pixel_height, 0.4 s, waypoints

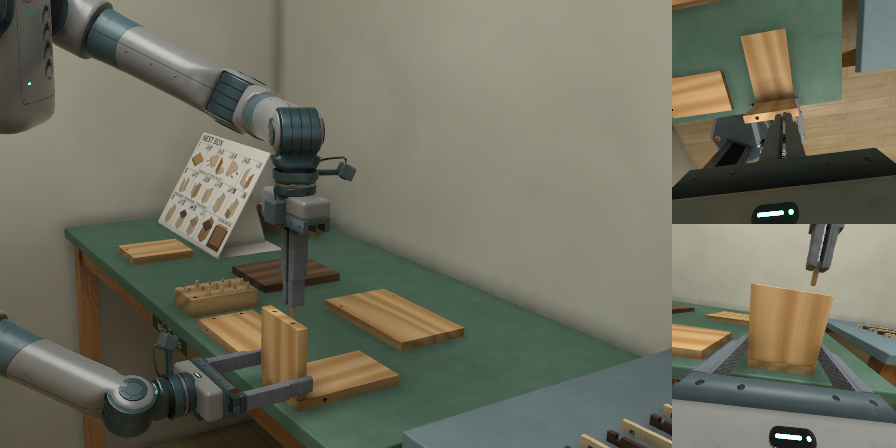R -68 553 1210, 84 0 54, 54 0 -84, 119. L -54 419 1184, 0 100 0, 54 0 -84, 6. Base. Camera 599, 1 25 97, 100 -3 0

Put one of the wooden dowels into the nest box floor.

R284369046500500500490 L293308160500500500494 B500500500
